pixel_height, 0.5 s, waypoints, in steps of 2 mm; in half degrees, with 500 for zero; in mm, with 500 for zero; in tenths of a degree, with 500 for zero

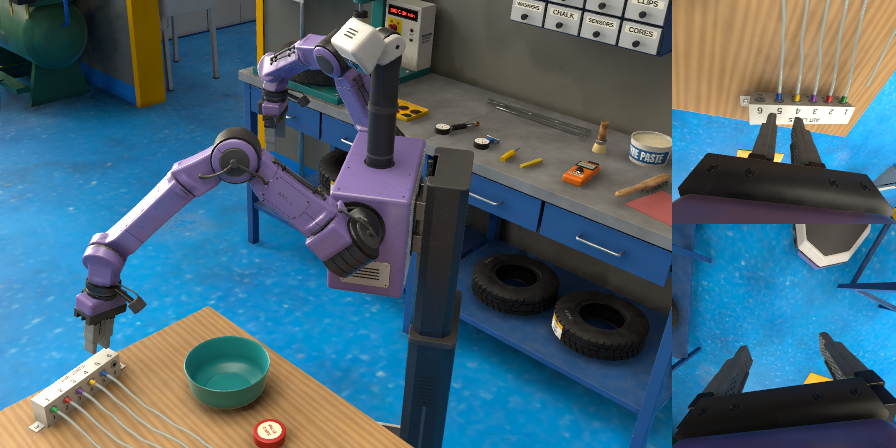R -142 893 2033, 0 100 0, -20 0 -98, 94. L -464 1037 1282, -17 98 -11, -58 -19 -80, 23. Base. Camera 1951, 2 50 87, 100 -3 0

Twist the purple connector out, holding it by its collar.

R275139529 L090358457480490503500 B500500500
